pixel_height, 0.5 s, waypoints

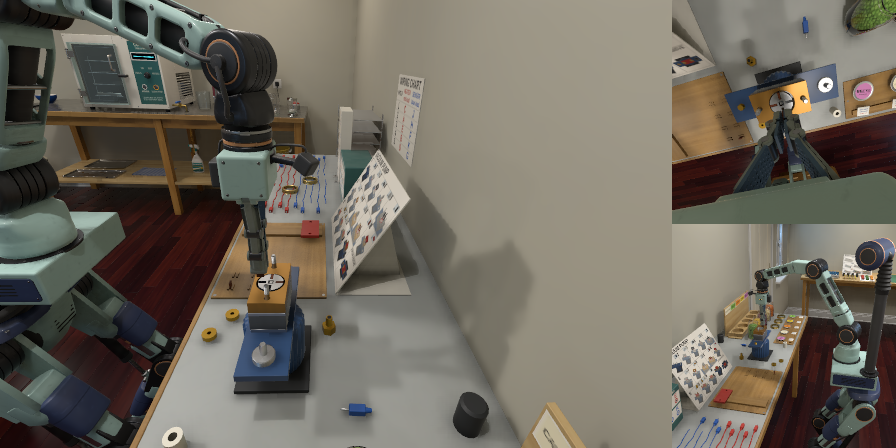R -113 287 410, 0 100 0, 4 0 -100, 3. Base. Camera 514, 2 47 88, 100 -3 0

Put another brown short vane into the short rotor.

R258262221500500500497 B500500500
